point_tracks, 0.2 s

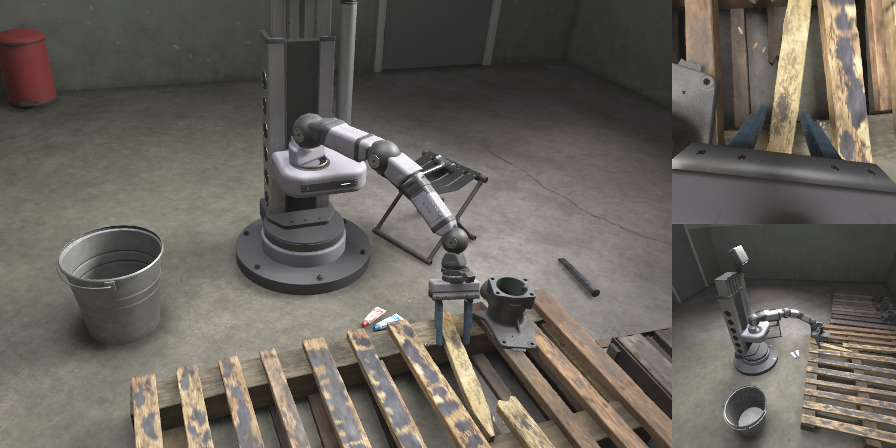R 318 315 1632, 1 99 15, -99 2 -11, 64. Camera 1221, 4 -85 -52
0: (452.8, 295.8, 1.614)
1: (466.9, 337.8, 1.636)
2: (436.7, 339.2, 1.627)

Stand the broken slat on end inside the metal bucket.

0: (452.8, 295.8, 1.614)
1: (459.8, 338.2, 1.634)
2: (443.9, 338.9, 1.629)
